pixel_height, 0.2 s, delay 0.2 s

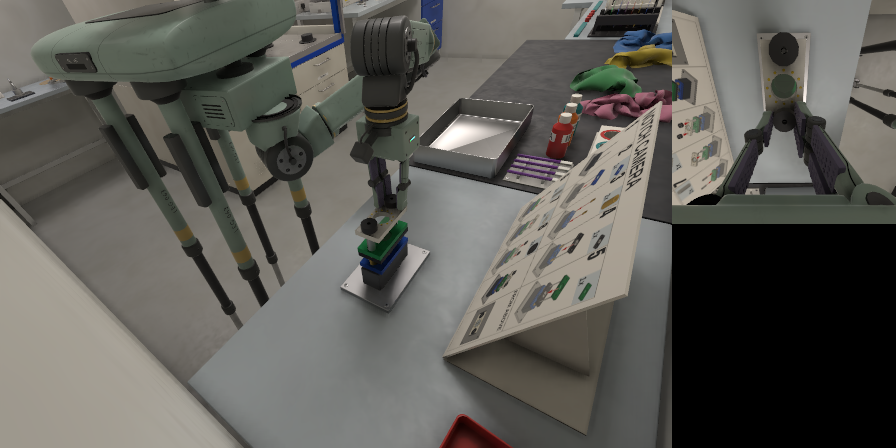R 43 366 493, 0 100 0, -79 0 62, 26. Base. Camera 532, -10 64 76, 99 16 0

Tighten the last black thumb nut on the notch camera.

R391195167500603500491 B500500500
